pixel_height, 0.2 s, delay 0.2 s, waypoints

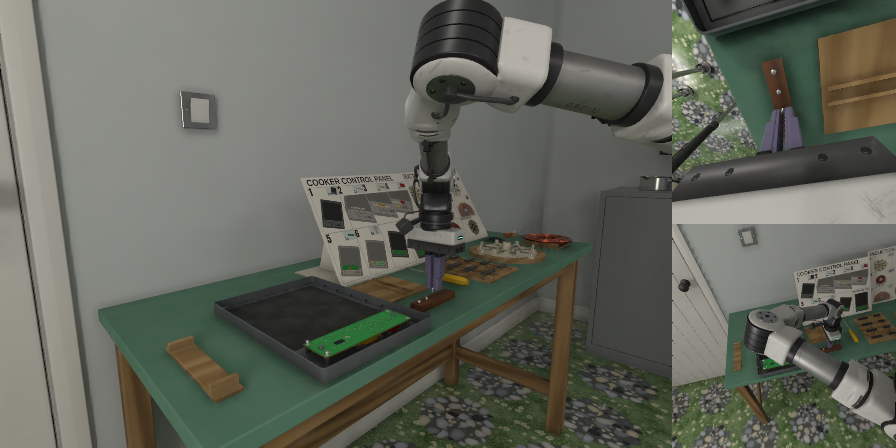R 206 255 764, 0 100 0, -67 1 74, 5. Base. Camera 299, 0 16 99, 100 2 0

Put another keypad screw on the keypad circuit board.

R425280057500500500495 B500500500
